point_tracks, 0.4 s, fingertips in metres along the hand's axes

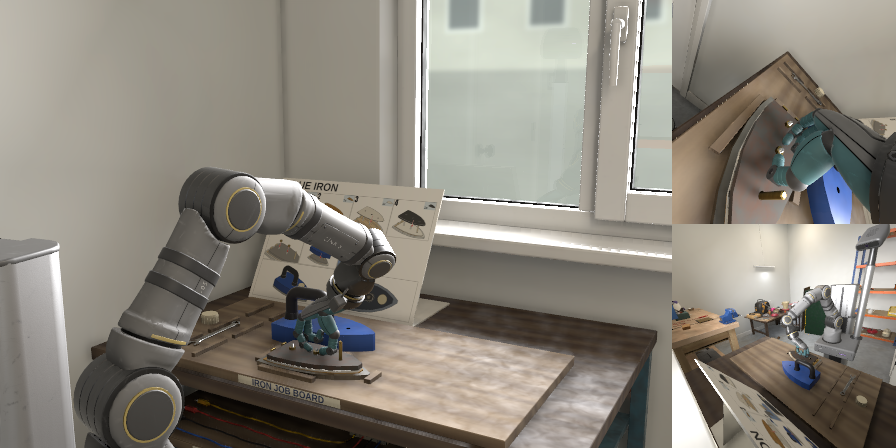R -33 222 1252, 1 98 19, -78 -11 61, 8, tips 14 24 91, 15 54 92, 6 36 62. Base. Camera 498, -1 -98 -19
0: (314.5, 285.2, 1.229)
1: (322.0, 355.1, 1.243)
2: (309.3, 351.4, 1.261)
3 thumb: (0.014, 0.024, 0.091)
4 index: (0.015, 0.054, 0.092)
5 middle: (0.006, 0.036, 0.062)
base: (0.000, 0.000, 0.000)

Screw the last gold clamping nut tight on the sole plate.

0: (314.6, 285.7, 1.228)
1: (322.3, 355.4, 1.243)
2: (308.6, 352.2, 1.258)
3 thumb: (0.014, 0.025, 0.091)
